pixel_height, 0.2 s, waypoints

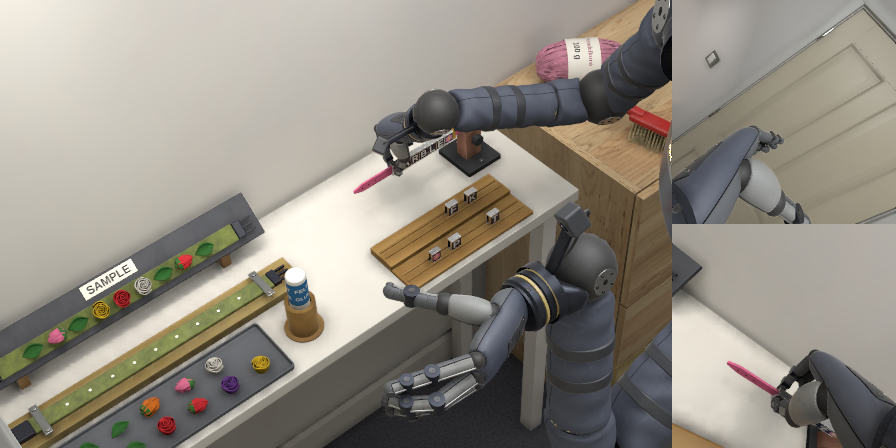R -20 1395 1447, 0 100 3, -58 -3 82, 0, tips 18 36 124, 17 57 126, 6 45 63, -10 43 56, -22 42 51. L -21 877 663, -100 -8 3, 3 -6 100, 96, tips 15 12 123, 21 -106 124, 4 -106 125, -13 -107 122, -28 -104 102. Base. Camera 1486, -7 73 68, 100 9 0

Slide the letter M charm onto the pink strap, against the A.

R395162097500500500503t500498499i500503499m500500500r500500500l500500500 L395338610500500500500 B500500500
